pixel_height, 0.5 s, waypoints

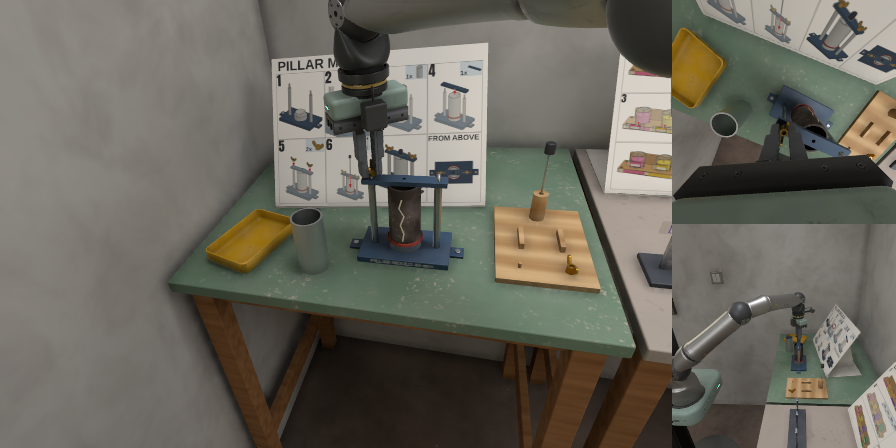R 20 303 584, 0 100 0, 96 0 27, 12. Camera 460, -6 57 82, 99 11 0

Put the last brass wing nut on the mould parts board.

R369166157500501500530
